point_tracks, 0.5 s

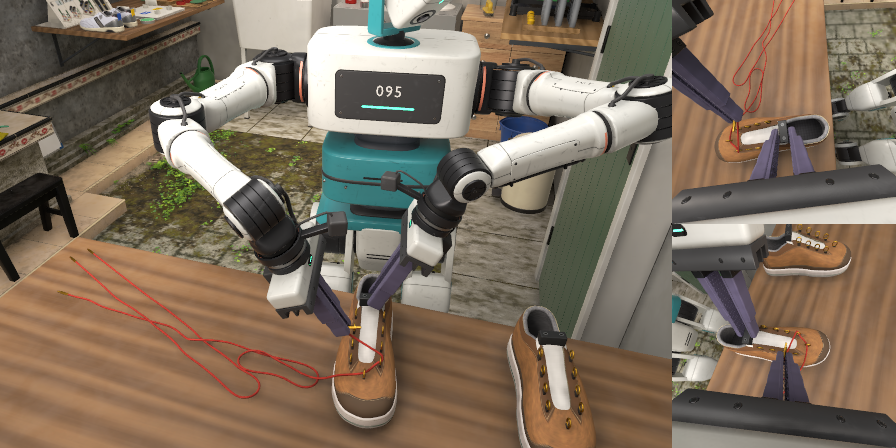R 7 155 811, 42 67 61, -12 71 -69, 4. L 69 119 881, -43 73 54, 13 -54 83, 18. Base. Camera 695, 1 -84 -54
0: (304.1, 276.6, 0.737)
1: (340.4, 317.5, 0.819)
2: (338.6, 330.6, 0.803)
10: (413.0, 243.9, 0.817)
11: (377.2, 287.2, 0.897)
12: (375.7, 302.2, 0.865)
base: (0.000, 0.000, 0.000)

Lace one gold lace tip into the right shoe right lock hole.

0: (262.9, 253.2, 0.734)
1: (310.9, 294.9, 0.810)
2: (309.0, 305.7, 0.796)
10: (413.1, 243.9, 0.816)
11: (376.9, 290.5, 0.889)
12: (376.2, 298.6, 0.872)
